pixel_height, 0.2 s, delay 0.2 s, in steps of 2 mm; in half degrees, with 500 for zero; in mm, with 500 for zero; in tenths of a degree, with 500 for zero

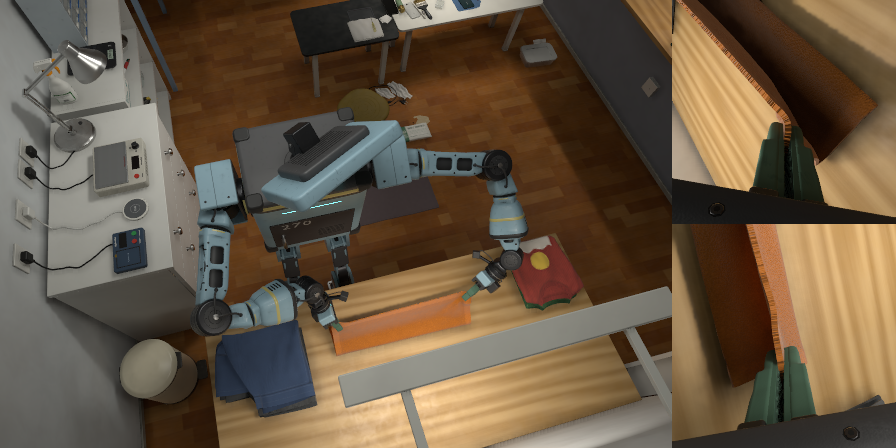R 0 1511 352, 43 83 -35, 21 -47 -86, 3. L 443 1517 456, -57 71 -41, 62 70 36, 3. Base. Camera 2414, 0 90 44, 100 1 0

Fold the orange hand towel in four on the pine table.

R338321473517499503497 L469291470496517498498 B500500500
